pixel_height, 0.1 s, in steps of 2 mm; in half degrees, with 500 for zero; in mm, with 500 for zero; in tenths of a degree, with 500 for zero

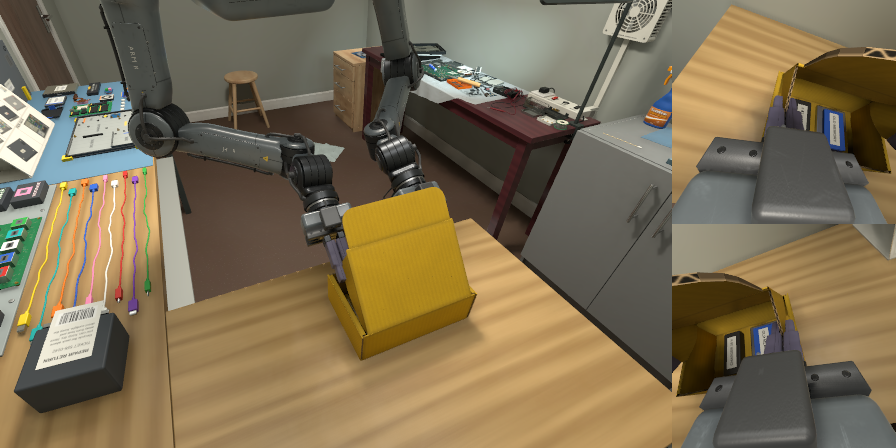R 16 472 431, 31 50 -81, -94 8 -32, 6. L 201 471 508, 37 49 -79, -89 -8 -46, 6. Base. Camera 1437, 0 64 77, 100 0 0

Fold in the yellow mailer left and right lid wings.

R345273482500500500511 L439244482501500500497
